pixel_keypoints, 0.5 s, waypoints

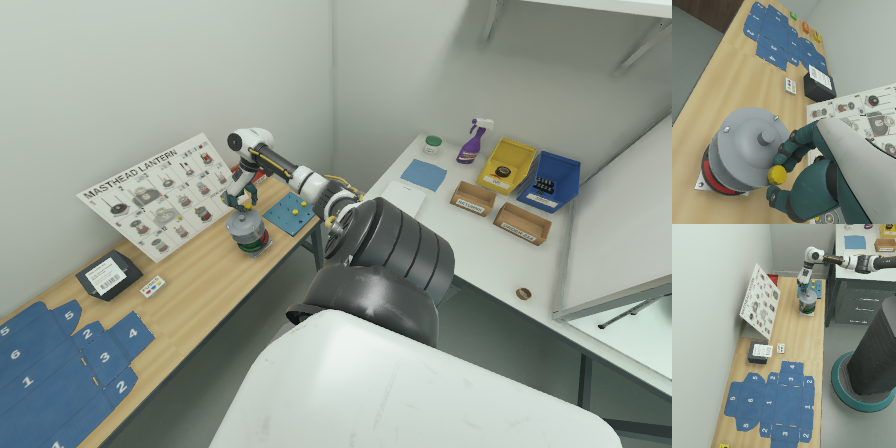R -301 -65 765, 1 58 81, -82 47 -33, 23, tips 16 28 124, 24 66 125, 6 66 125, -10 40 65, -21 39 58. Base. Head -69 54. Camera 1553, 0 -59 -81

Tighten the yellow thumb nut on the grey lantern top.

R399432497416463506407479488t500500500i500500500m500500500r500500501l500500501 B500500500 E500500
